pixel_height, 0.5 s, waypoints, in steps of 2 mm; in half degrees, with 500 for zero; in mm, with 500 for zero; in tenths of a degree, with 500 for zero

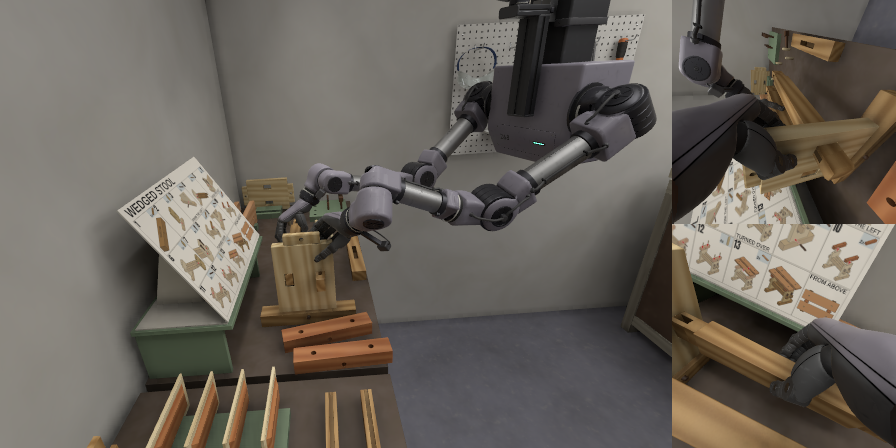R -155 482 953, 3 96 -29, -100 1 -8, 26, tips 15 25 124, 22 67 125, 5 67 125, -12 66 122, -32 66 109. L -65 424 780, -71 70 -3, 1 -3 -100, 18, tips 15 -29 124, 22 -63 125, 5 -63 125, -12 -63 121, -30 -58 109. Base. Camera 1416, -2 40 91, 100 5 0

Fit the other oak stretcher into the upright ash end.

R292245468500500500485t501531489i499485495m500491497r500494498l496499500 L318253496500500500485t503474491i499515494m500508496r500504499l499501501 B500500500
